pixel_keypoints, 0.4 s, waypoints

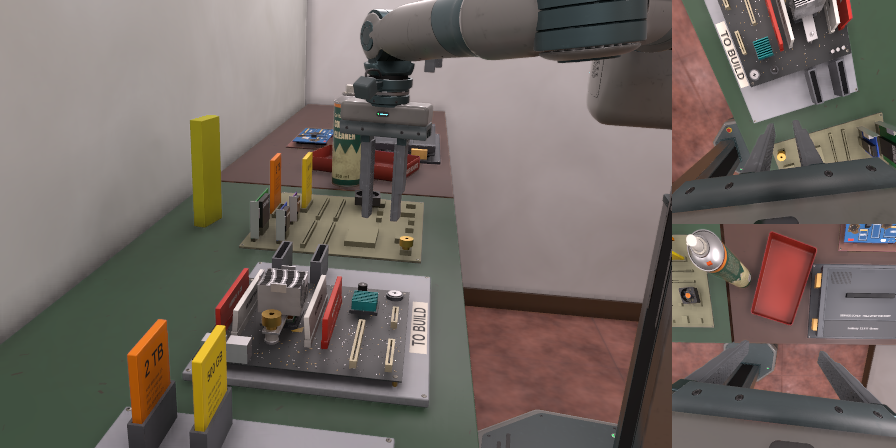R 242 -394 1591, -3 94 33, 27 -31 91, 128. L 70 -21 991, -3 95 32, -95 -13 28, 33. Base. Camera 411, 3 -94 -33

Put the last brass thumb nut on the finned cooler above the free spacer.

R600186500592266500600258500 L572360579550466567585466587 B500500500
